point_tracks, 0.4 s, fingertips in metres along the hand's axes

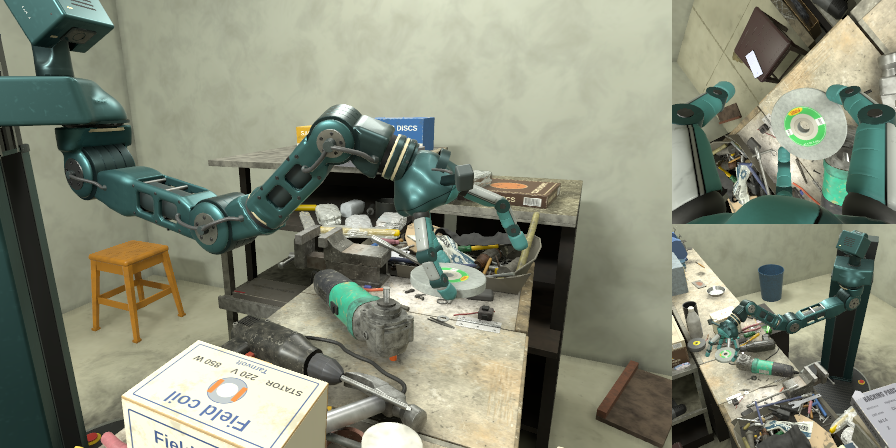R 175 51 585, 48 86 14, -86 43 28, 115, tips 0 -70 153, 54 31 153, -55 32 154. Camera 368, -2 -97 -26
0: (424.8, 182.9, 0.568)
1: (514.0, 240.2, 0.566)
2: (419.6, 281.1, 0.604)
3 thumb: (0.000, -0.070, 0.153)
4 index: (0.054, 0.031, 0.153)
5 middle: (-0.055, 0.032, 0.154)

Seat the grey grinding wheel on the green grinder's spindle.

0: (373.4, 186.4, 0.590)
1: (450.6, 238.8, 0.614)
2: (375.5, 278.8, 0.625)
4 index: (0.032, 0.019, 0.152)
5 middle: (-0.030, 0.016, 0.152)
